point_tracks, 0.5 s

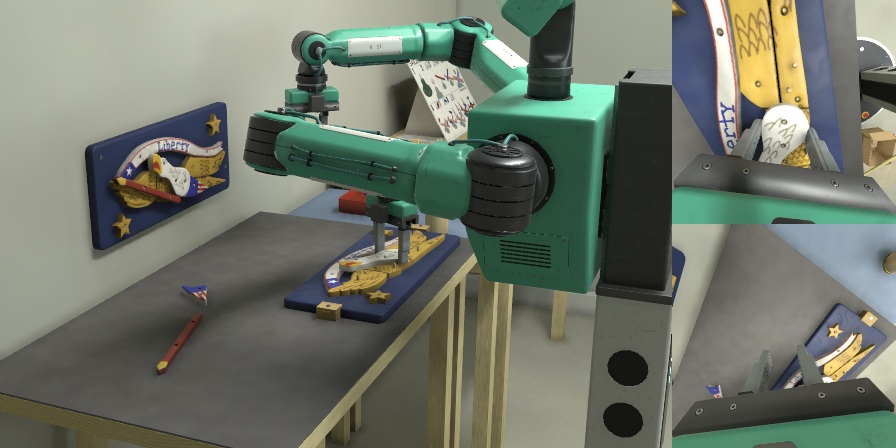R -52 -178 2140, 1 95 30, 95 -10 30, 36. L 114 61 2003, 1 95 31, 65 23 -72, 59. Base. Camera 715, 0 -95 -31
0: (310.7, 88.1, 2.104)
1: (299.4, 143.2, 2.131)
2: (323.5, 141.3, 2.148)
10: (390.7, 196.8, 1.966)
11: (403.7, 257.4, 1.974)
12: (377.2, 247.8, 2.031)
base: (0.000, 0.000, 0.000)

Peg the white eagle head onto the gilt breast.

0: (310.8, 88.0, 2.103)
1: (299.5, 143.1, 2.131)
2: (323.6, 141.1, 2.148)
10: (390.9, 199.7, 1.967)
11: (402.1, 259.7, 1.979)
12: (378.9, 251.3, 2.029)
